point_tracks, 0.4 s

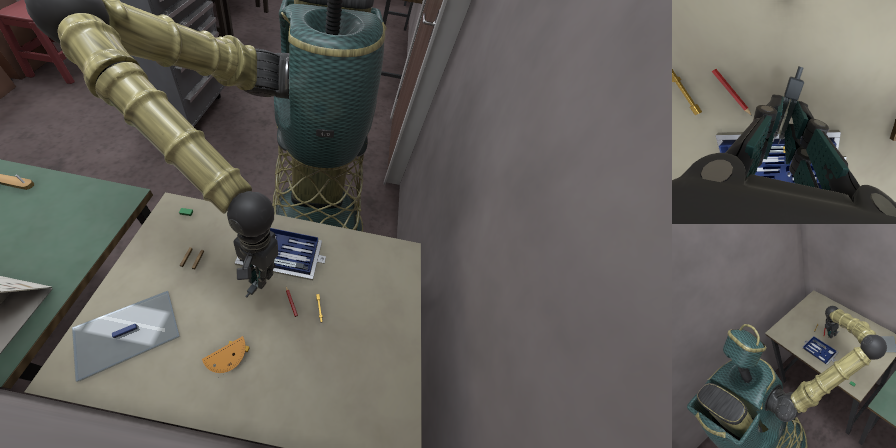R -187 127 752, -11 63 77, -88 -42 22, 15. Base. Camera 776, 10 -59 -80
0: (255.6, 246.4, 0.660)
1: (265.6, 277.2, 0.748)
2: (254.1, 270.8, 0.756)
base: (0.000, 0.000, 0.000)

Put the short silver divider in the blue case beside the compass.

0: (267.4, 232.4, 0.684)
1: (275.7, 261.4, 0.776)
2: (264.0, 262.2, 0.771)
